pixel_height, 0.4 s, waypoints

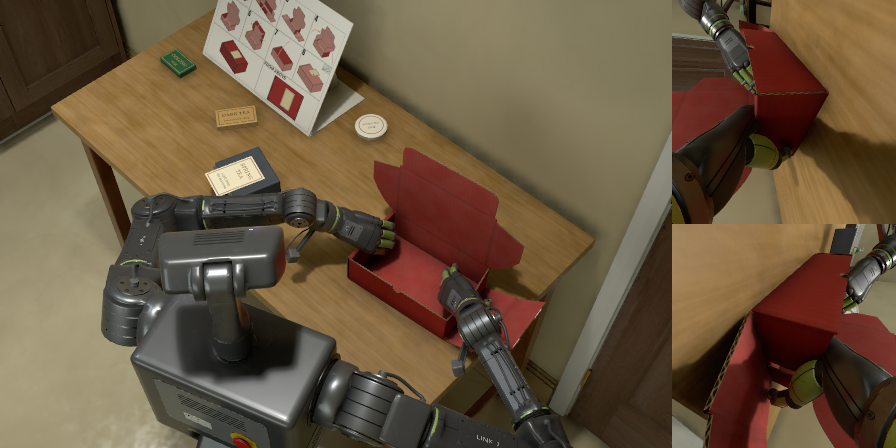R 263 1475 928, 54 62 57, -79 13 60, 50, tips 15 10 124, 20 75 126, 7 75 126, -12 94 122, -28 96 106. L 71 1467 1068, 43 72 54, -79 1 61, 7, tips 15 -42 123, 21 -65 124, 4 -63 124, -12 -64 121, -27 -67 109. Base. Camera 1497, -1 80 60, 100 1 0

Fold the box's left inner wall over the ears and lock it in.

R475281069502500498513t500498500i501506499m497507500r500490499l500490503 L376239021502500500493t500492497i500501500m500503499r500501500l500500500 B500500500
